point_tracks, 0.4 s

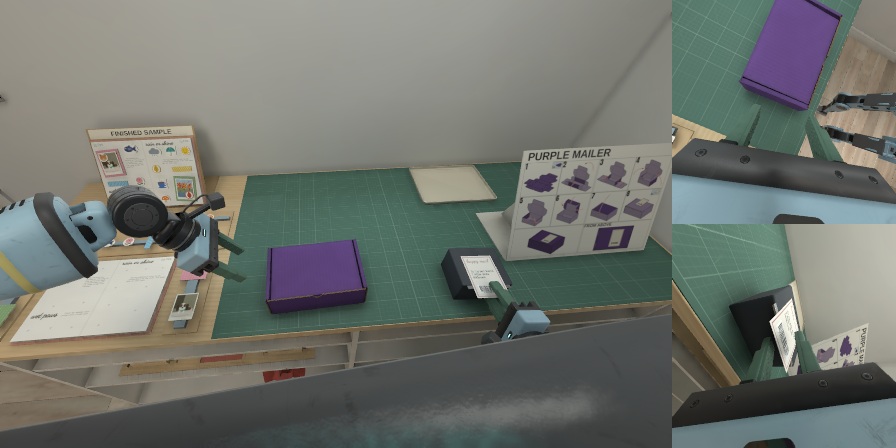R 356 156 603, -3 -54 84, 1 -84 -54, 30. L -207 81 564, 49 49 72, 30 68 -67, 63. Base. Camera 630, 0 -67 -74
0: (525.7, 339.9, 0.502)
1: (488.5, 299.5, 0.617)
2: (495.8, 283.9, 0.590)
10: (187.1, 235.6, 0.477)
11: (238.5, 277.5, 0.536)
12: (236.3, 246.9, 0.592)
base: (0.000, 0.000, 0.000)

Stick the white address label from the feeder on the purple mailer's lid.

0: (526.3, 339.4, 0.500)
1: (491.0, 294.6, 0.607)
2: (493.9, 288.3, 0.596)
10: (187.1, 235.6, 0.477)
11: (238.6, 277.5, 0.536)
12: (236.4, 246.9, 0.592)
